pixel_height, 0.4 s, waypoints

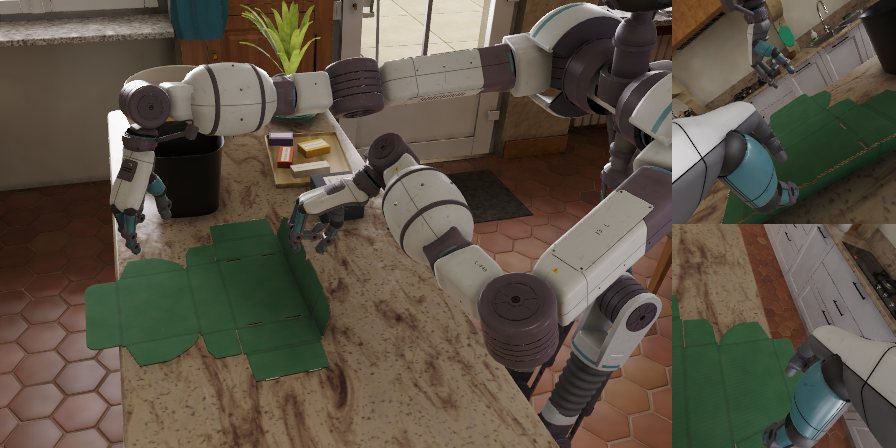R -347 779 1157, 12 97 23, -44 26 -86, 53, tips 21 8 154, 22 108 155, 9 54 93. L -28 824 1182, -22 97 -7, 93 23 30, 17, tips 21 -32 153, 23 -84 155, 9 -55 93. Base. Camera 938, 2 55 84, 100 -3 0

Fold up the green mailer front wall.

R149228158500500500499t500500500i500500500m500500500 L309262066499500503492t500493500i500506500m500500500 B500500500
